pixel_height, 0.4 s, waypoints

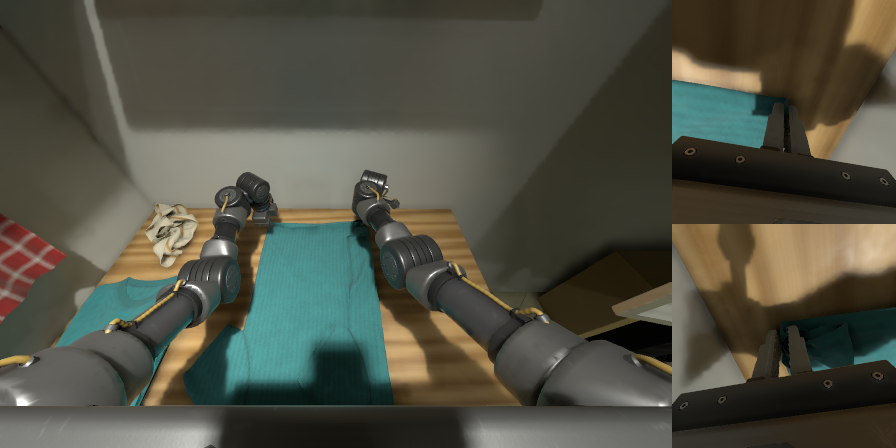R 113 640 573, 0 99 14, 1 14 -99, 12. L -249 640 557, 0 99 14, -1 -14 99, 4. Base. Head 0 49. Camera 662, 0 75 66, 100 0 0

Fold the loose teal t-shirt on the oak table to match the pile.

R364219021502500500514 L270222020500500500529 B500500500
